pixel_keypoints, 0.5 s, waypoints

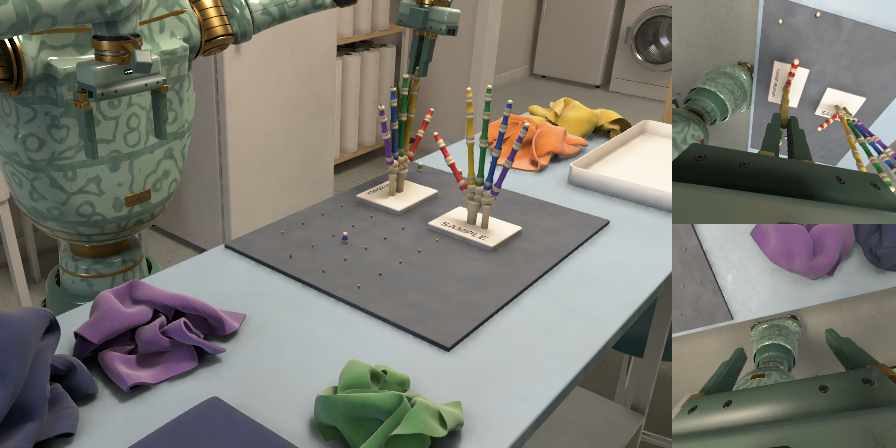R -309 -124 1067, -2 90 43, -65 31 -70, 110. L 159 -299 1395, -16 93 33, 76 33 -56, 11. Base. Camera 1391, 2 -90 -43

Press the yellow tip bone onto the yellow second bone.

R283253500 L593174500592273496570265504 B500500500
